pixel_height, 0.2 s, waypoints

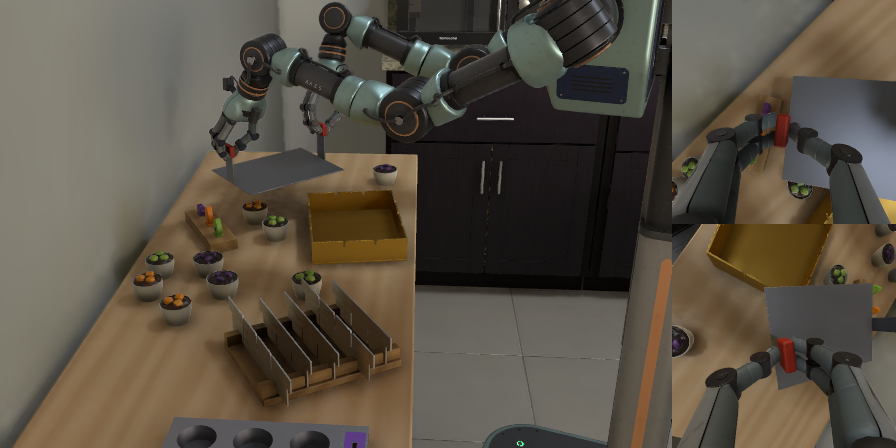R -41 594 1757, -16 93 -34, -82 -32 -48, 7, tips 0 -11 144, 12 13 146, -12 13 146. L -228 594 1622, -36 90 24, 77 15 61, 6, tips 0 11 145, 12 -12 146, -12 -12 146. Base. Camera 756, -1 43 90, 100 2 0

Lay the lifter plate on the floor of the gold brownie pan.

R321126163500500500493t500527484i500475487m500475487 L229149162500500500494t500471483i500523488m500523488 B488438568
